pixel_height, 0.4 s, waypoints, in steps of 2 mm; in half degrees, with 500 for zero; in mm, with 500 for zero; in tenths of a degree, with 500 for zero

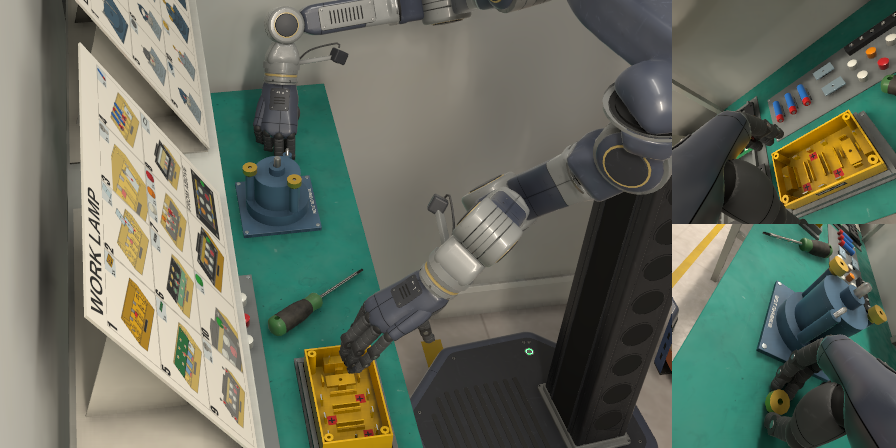R -52 1352 1541, -2 100 3, -5 3 -100, 20, tips 15 27 125, 24 63 125, 6 61 124, -10 43 56, -22 42 51. L 109 1207 986, 0 100 0, 96 0 27, 96, tips 15 12 123, 21 -106 124, 4 -106 125, -13 -107 122, -28 -104 102. Base. Camera 2146, 2 70 71, 100 -3 0

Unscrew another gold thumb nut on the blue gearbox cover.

R284138417500499499509t500497500i500505500m500507501r500498503l500499503 L387343470500500500500 B500500500
